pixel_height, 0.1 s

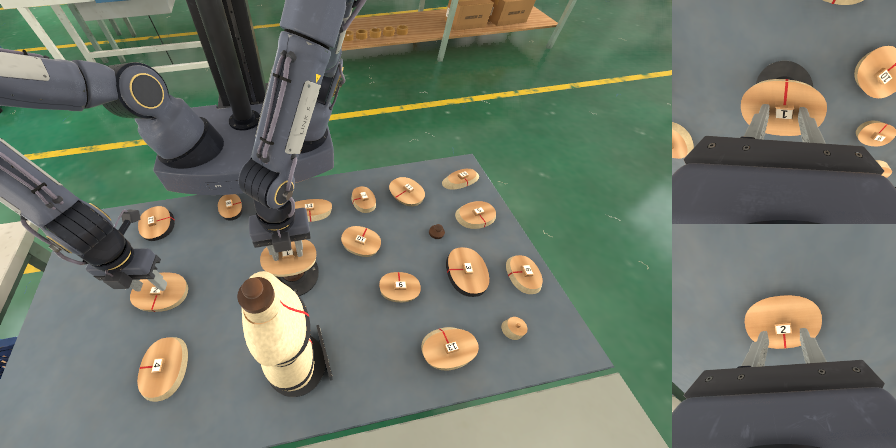R -431 634 291, 0 100 0, 100 0 2, 45. L -117 586 344, 0 100 0, 98 0 18, 42. Base. Camera 691, -1 81 58, 100 2 0

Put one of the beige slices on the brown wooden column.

R148284057 L287251106500500500503 B500500500
